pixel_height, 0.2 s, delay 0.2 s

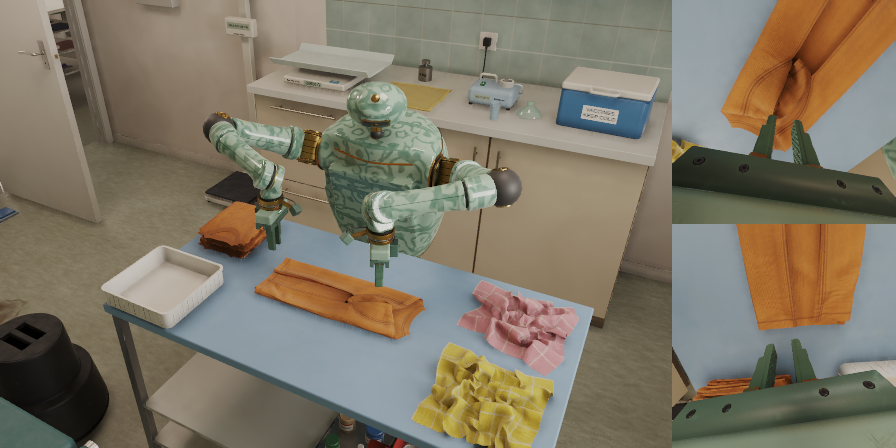R -188 908 1381, 0 100 0, -35 0 -94, 22. L 95 902 1201, 0 100 1, 8 -1 100, 22. Base. Camera 1001, -1 52 85, 100 2 0

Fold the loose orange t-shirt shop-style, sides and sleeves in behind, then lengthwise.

L377283086500471500503 B500500500
